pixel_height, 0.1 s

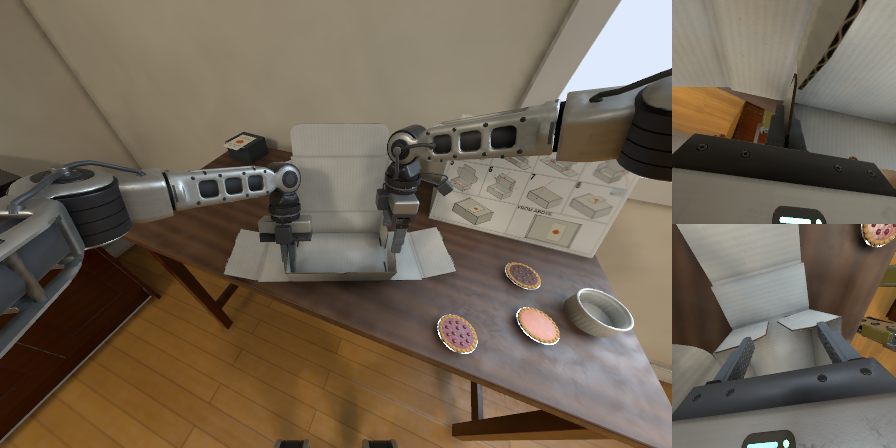R 132 397 355, 0 99 -15, 2 -15 -99, 88. L -109 453 301, 1 90 -44, 100 0 2, 2. Base. Head 0 46. Camera 495, 0 72 70, 100 0 0

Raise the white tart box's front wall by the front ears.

R390237086508500500501 L290265042499499500498
